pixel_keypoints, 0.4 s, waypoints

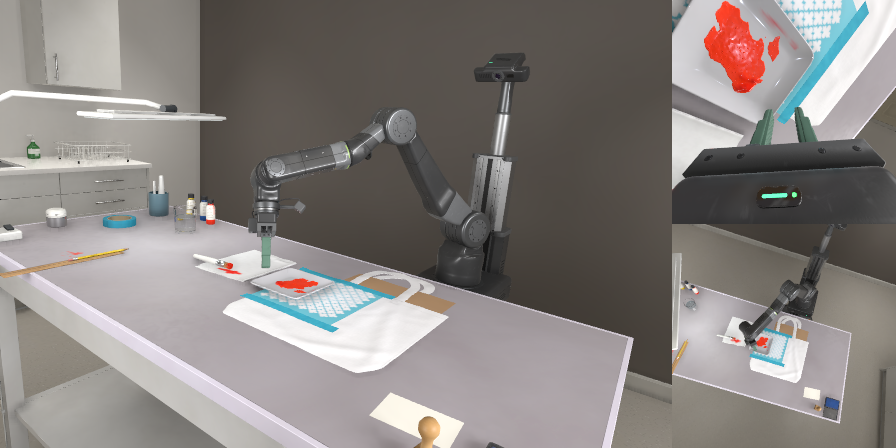R -177 98 1143, 1 99 -16, 17 -16 -97, 30. Camera 450, 7 -97 -23

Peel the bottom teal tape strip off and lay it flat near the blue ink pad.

R409504435404570474403579473
